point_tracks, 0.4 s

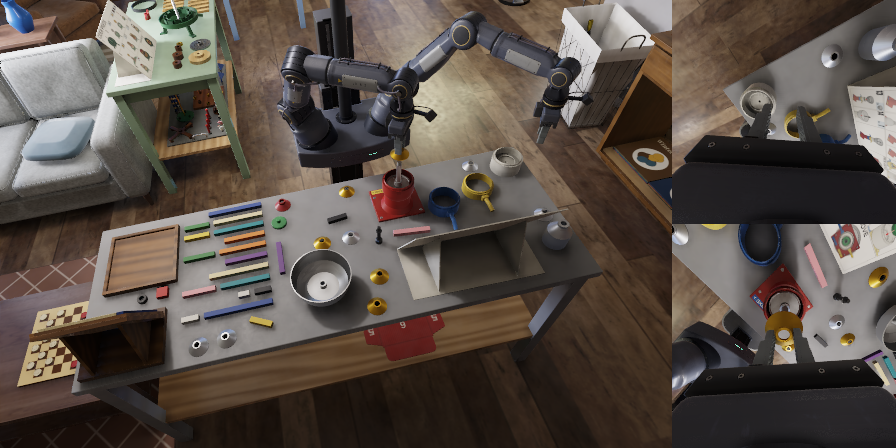R 200 -241 1287, 8 62 78, -39 74 -55, 26. L 667 -288 1335, 9 62 78, -33 76 -56, 36. Base. Camera 1151, -8 -62 -78
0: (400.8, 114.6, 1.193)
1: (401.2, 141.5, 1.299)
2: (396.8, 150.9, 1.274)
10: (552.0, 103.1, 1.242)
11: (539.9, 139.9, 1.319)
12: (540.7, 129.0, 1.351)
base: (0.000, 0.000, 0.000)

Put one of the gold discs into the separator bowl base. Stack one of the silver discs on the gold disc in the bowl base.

0: (400.3, 120.5, 1.206)
1: (399.7, 149.1, 1.305)
2: (397.7, 153.3, 1.294)
10: (553.4, 128.5, 1.253)
11: (542.0, 164.1, 1.327)
12: (546.8, 153.8, 1.355)
